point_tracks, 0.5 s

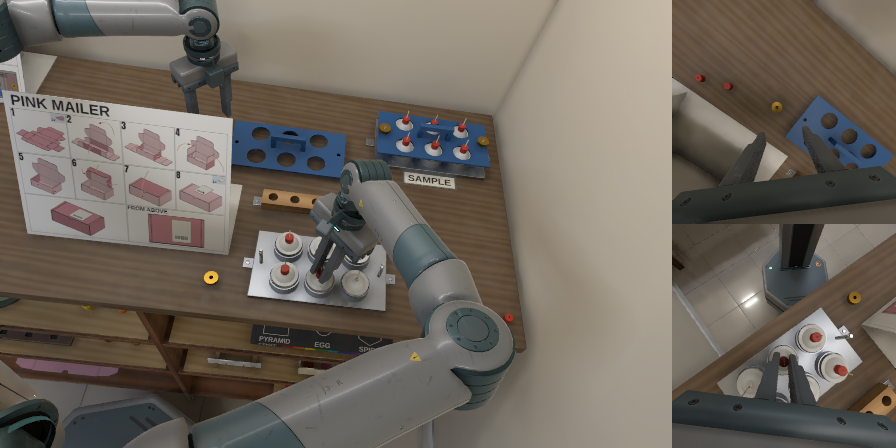R -30 97 985, -31 65 69, -66 -67 34, 16. L -279 -240 1094, -12 54 84, 74 -51 43, 67. Base. Camera 950, 12 -54 -84
0: (338.8, 233.4, 0.902)
1: (325.8, 277.4, 0.979)
2: (314.3, 264.8, 0.991)
10: (205.1, 73.7, 0.994)
11: (227.0, 108.1, 1.113)
12: (194.0, 124.2, 1.076)
base: (0.000, 0.000, 0.000)

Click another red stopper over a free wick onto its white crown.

0: (338.6, 233.5, 0.903)
1: (327.9, 280.0, 0.978)
2: (312.0, 262.5, 0.995)
10: (205.5, 73.6, 0.994)
11: (227.3, 108.0, 1.114)
12: (194.3, 124.0, 1.076)
